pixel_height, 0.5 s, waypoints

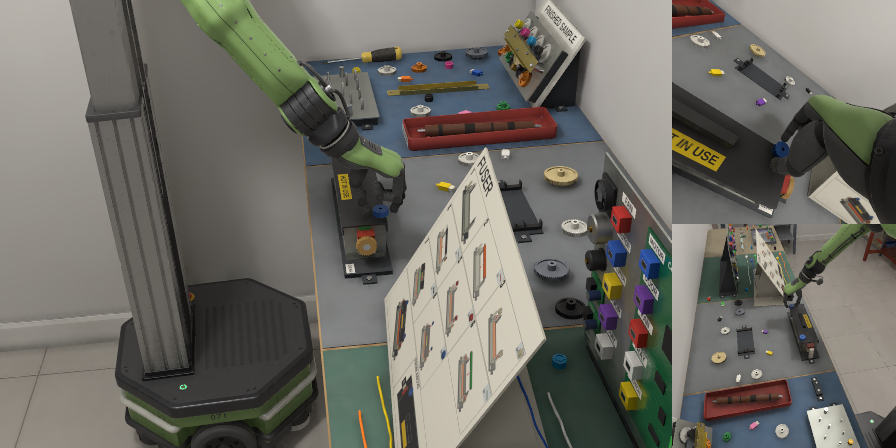R 29 745 1232, 0 100 0, 100 0 7, 17, tips 16 25 125, 15 69 125, 7 44 74, -10 40 66. Base. Camera 843, -3 53 85, 100 6 0

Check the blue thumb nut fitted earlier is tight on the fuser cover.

R380202104504498501508t500494500i500504500m500500500r500500500 B500500500
